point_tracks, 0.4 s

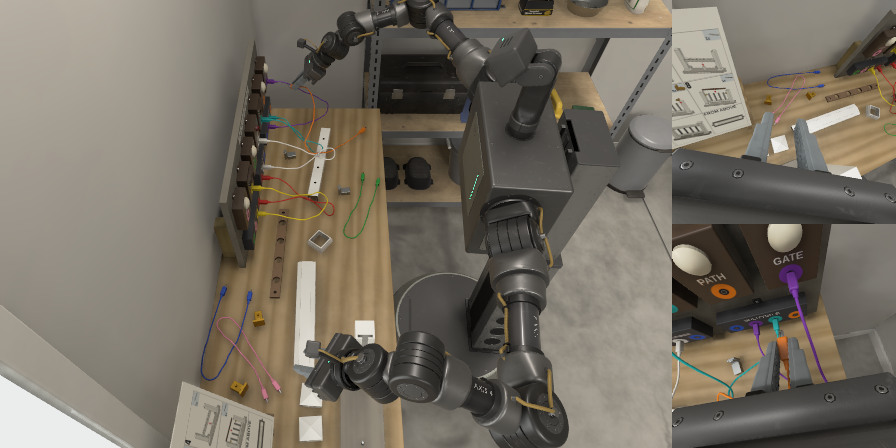R -143 -495 1735, -67 44 60, 0 -81 59, 12. L -59 267 949, -61 13 78, 50 -70 50, 26. Base. Camera 2101, 0 -59 -81
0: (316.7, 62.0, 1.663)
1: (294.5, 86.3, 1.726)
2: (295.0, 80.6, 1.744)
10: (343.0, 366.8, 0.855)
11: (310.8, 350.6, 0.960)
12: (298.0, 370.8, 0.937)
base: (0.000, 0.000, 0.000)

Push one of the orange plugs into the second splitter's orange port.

0: (309.8, 77.9, 1.733)
1: (288.9, 99.7, 1.799)
2: (289.2, 96.1, 1.811)
10: (343.0, 366.9, 0.855)
11: (310.8, 350.6, 0.960)
12: (298.1, 370.8, 0.937)
